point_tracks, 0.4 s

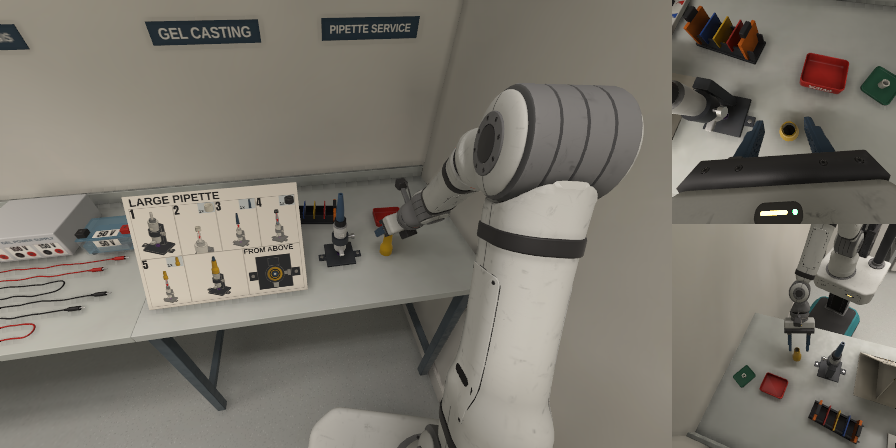R 154 16 825, -25 25 94, 90 -30 32, 57. Camera 670, 0 -74 -67
0: (406.6, 217.4, 0.713)
1: (375.9, 232.3, 0.813)
2: (397.6, 224.5, 0.838)

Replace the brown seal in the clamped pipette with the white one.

0: (386.9, 208.2, 0.651)
1: (355.1, 226.9, 0.747)
2: (378.1, 217.3, 0.776)
